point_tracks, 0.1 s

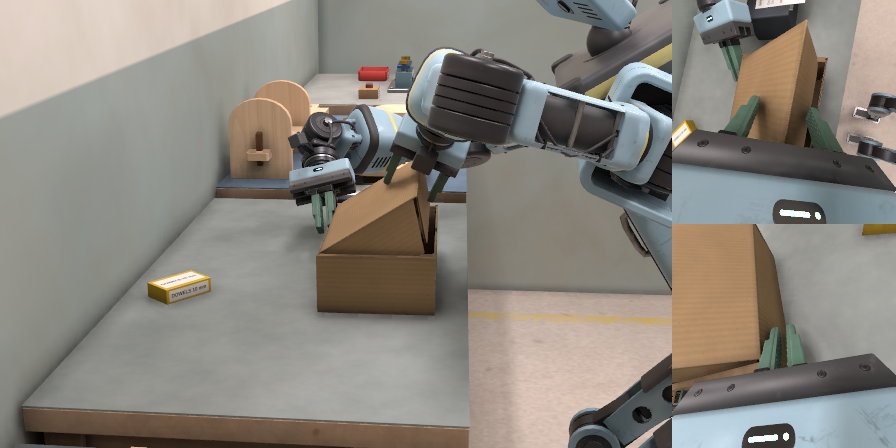R -18 0 1748, 6 78 -63, -96 22 18, 9. L 122 -64 1640, -25 60 76, 92 38 0, 66. Base. Camera 548, -1 -96 -28
0: (320.7, 171.2, 1.823)
1: (332.4, 221.1, 1.745)
2: (316.3, 224.8, 1.750)
10: (434.1, 134.4, 1.549)
11: (434.9, 193.8, 1.640)
12: (385.8, 173.6, 1.640)
base: (0.000, 0.000, 0.000)

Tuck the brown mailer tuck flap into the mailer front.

0: (321.4, 172.4, 1.822)
1: (333.7, 222.2, 1.745)
2: (317.2, 226.1, 1.750)
10: (437.3, 144.4, 1.553)
11: (438.0, 203.5, 1.645)
12: (387.5, 182.4, 1.644)
